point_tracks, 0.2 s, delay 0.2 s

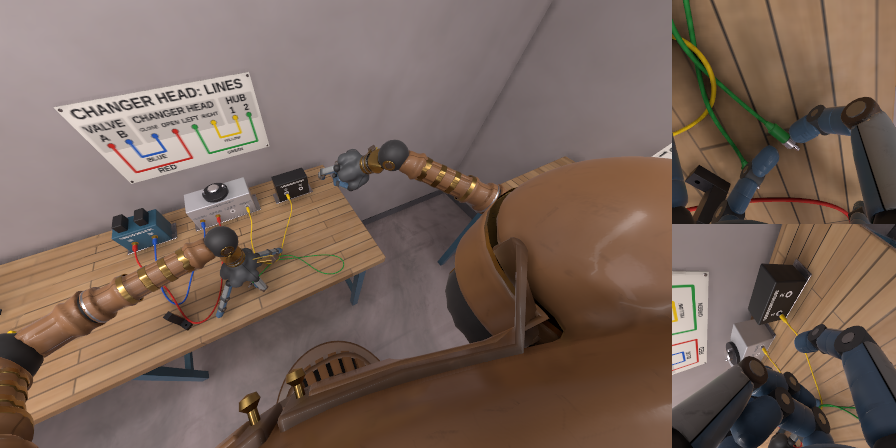R -21 -171 830, -63 5 78, 4 100 -3, 0, tips 0 27 136, 30 0 179, 0 -24 92, -29 0 179. L -305 212 825, 0 59 81, 83 46 -33, 24, tips 0 21 162, 146 0 157, 0 -22 163, -144 0 160. Base. Camera 808, 0 -58 -81
0: (351.5, 169.0, 0.736)
1: (329.3, 174.0, 0.830)
2: (329.5, 179.4, 0.829)
3: (0.000, 0.027, 0.136)
4: (0.030, 0.000, 0.179)
5: (0.000, -0.024, 0.092)
6: (-0.029, 0.000, 0.179)
10: (241.3, 266.6, 0.727)
11: (256.4, 283.8, 0.817)
12: (248.1, 277.4, 0.832)
13: (0.000, 0.021, 0.162)
14: (0.146, 0.000, 0.157)
15: (0.000, -0.022, 0.163)
16: (-0.144, 0.000, 0.160)
base: (0.000, 0.000, 0.000)

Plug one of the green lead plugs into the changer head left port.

0: (351.5, 168.9, 0.736)
1: (329.2, 174.0, 0.830)
2: (329.5, 179.4, 0.829)
3: (0.000, 0.034, 0.122)
5: (0.000, -0.022, 0.103)
6: (-0.030, 0.000, 0.178)
10: (242.5, 268.7, 0.738)
11: (257.4, 285.2, 0.829)
12: (249.1, 278.9, 0.843)
13: (0.000, 0.022, 0.163)
16: (-0.146, 0.000, 0.158)
